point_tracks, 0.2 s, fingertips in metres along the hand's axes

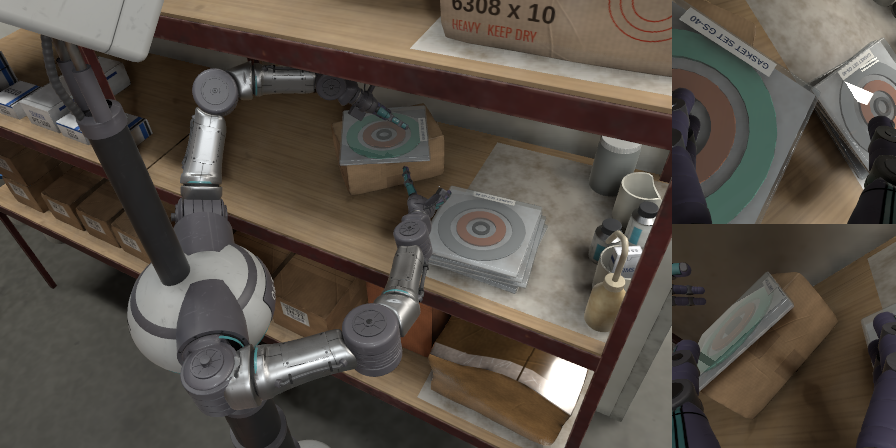R 180 -80 1125, 25 -65 72, 84 51 17, 83, tips 0 -50 96, 8 49 97, -8 49 97. L 124 -222 1201, 80 37 47, 31 42 -85, 83, tips 0 50 96, 8 -49 97, -8 -49 97. Camera 2033, -11 -71 -70
0: (416.4, 222.0, 1.039)
1: (403.9, 169.1, 1.116)
2: (446.1, 196.2, 1.134)
3 thumb: (0.000, -0.050, 0.096)
4 index: (0.008, 0.049, 0.097)
5 middle: (-0.008, 0.049, 0.097)
10: (348.8, 91.7, 1.145)
11: (403.5, 125.2, 1.157)
12: (384.0, 112.7, 1.245)
13 thumb: (0.000, 0.050, 0.096)
14 index: (0.008, -0.049, 0.097)
15 middle: (-0.008, -0.049, 0.097)

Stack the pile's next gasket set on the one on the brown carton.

0: (435.1, 233.5, 1.015)
1: (422.6, 178.9, 1.093)
2: (465.7, 207.0, 1.108)
10: (354.9, 106.9, 1.118)
11: (411.2, 140.7, 1.127)
12: (390.9, 128.5, 1.217)
14 index: (0.008, -0.048, 0.097)
